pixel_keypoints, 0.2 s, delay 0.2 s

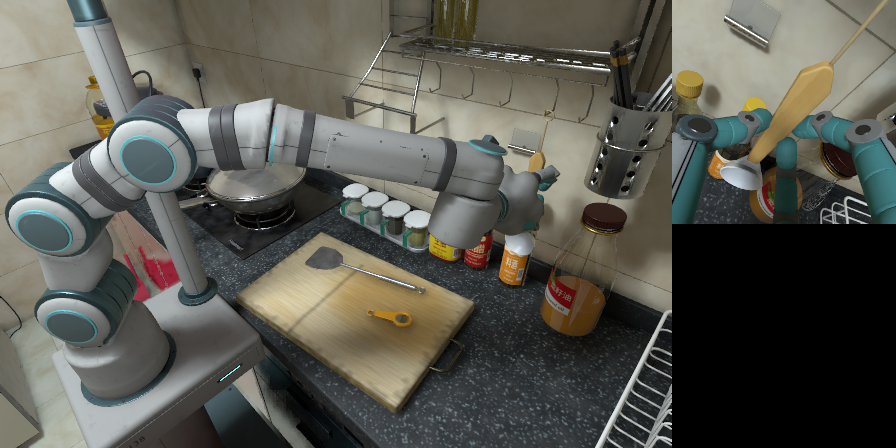R 383 -64 776, 71 -19 67, 69 38 -62, 20, tips 0 -24 179, 13 12 175, -13 11 175. Camera 1538, -8 -81 -58

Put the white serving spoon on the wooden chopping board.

R665463481686445477698452489t500517491i501486497m499488497
